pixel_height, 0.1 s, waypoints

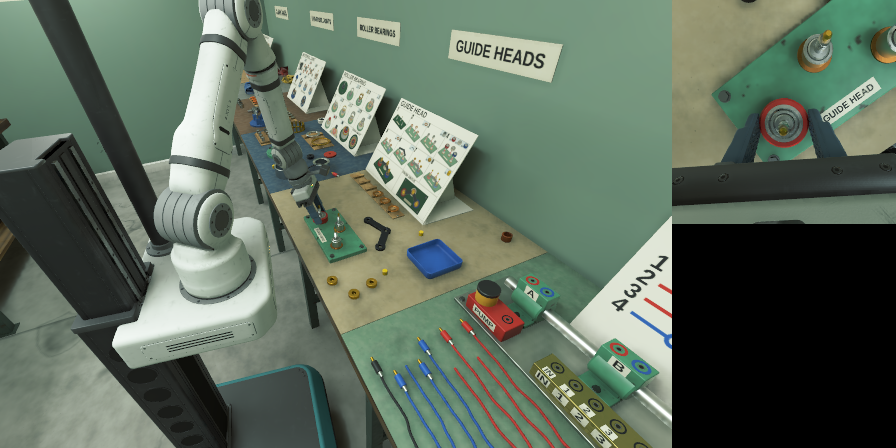R -88 600 863, 34 94 -6, -16 0 -99, 49. Base. Camera 637, -4 59 80, 100 6 0

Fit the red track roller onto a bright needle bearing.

R319214037500500500510
